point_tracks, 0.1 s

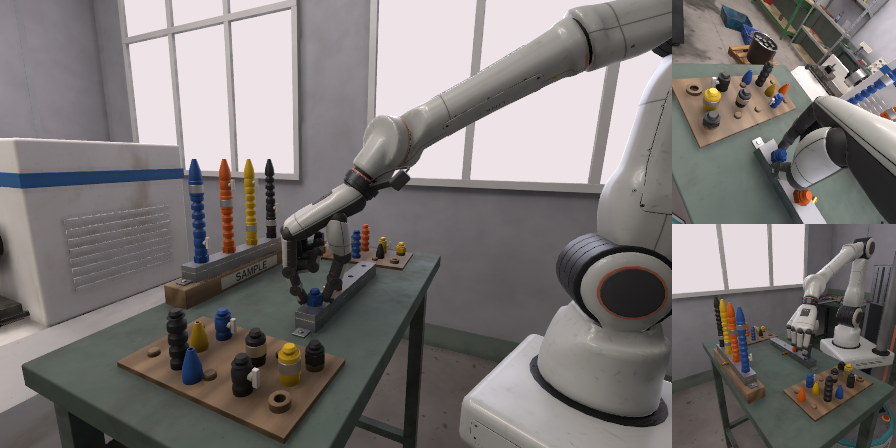R -38 120 574, -1 98 20, -100 1 -7, 9, tips 19 44 177, 23 87 178, 10 62 99, -14 58 89, -31 58 79. Base. Camera 1108, 1 -98 -20
0: (313.2, 224.5, 0.551)
1: (321.9, 291.4, 0.575)
2: (305.2, 291.8, 0.573)
3: (0.019, 0.044, 0.177)
4: (0.023, 0.087, 0.178)
5: (0.010, 0.062, 0.099)
6: (-0.014, 0.058, 0.089)
7: (-0.031, 0.058, 0.079)
base: (0.000, 0.000, 0.000)

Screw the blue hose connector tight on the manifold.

0: (313.3, 224.5, 0.550)
1: (323.0, 291.4, 0.575)
2: (304.3, 291.8, 0.573)
3: (0.021, 0.040, 0.176)
4: (0.023, 0.091, 0.177)
5: (0.010, 0.062, 0.098)
